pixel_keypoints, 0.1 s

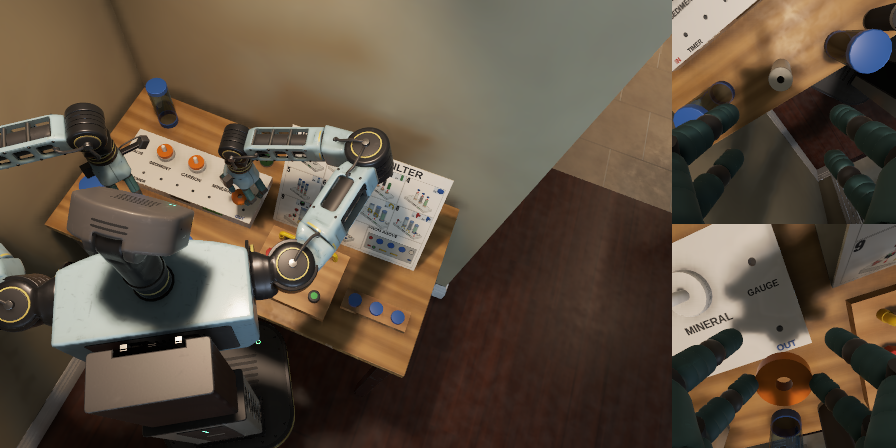R -236 -87 1325, -7 41 91, 76 62 -22, 54, tips 19 -35 131, 19 35 131, -19 27 131, -19 -27 130. L -464 -81 1113, -8 42 91, 57 76 -30, 60, tips 19 38 131, 19 -38 131, -19 -38 131, -19 38 131. Base. Camera 1322, 8 -41 -91

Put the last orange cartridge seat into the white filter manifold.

R403412501399435501417458502t500500500i500500500m500493498r500508498 L270400500295462501281426499t500500500i500500500m500499500r500500500 B500500500
